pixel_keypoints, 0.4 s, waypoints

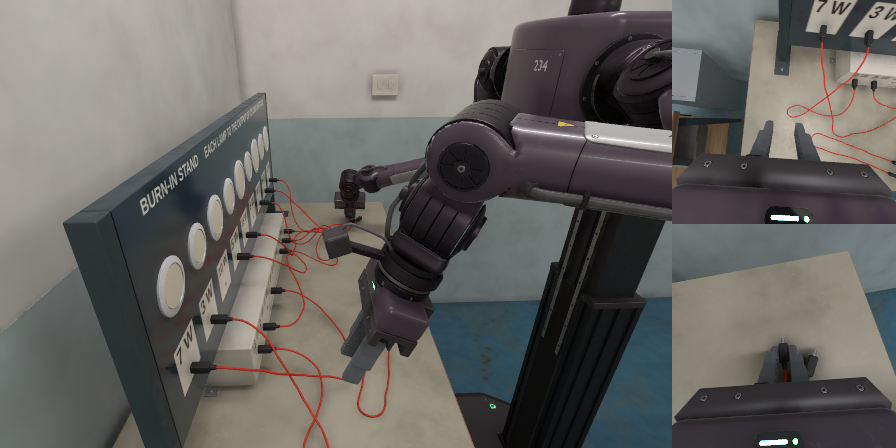R 55 -36 1411, 4 52 85, 100 2 -6, 14. L 20 163 440, -40 83 38, -3 -43 90, 30. Base. Camera 596, -1 -90 -43

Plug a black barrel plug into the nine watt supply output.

R513454494511481494515481495 L562586500 B500500500
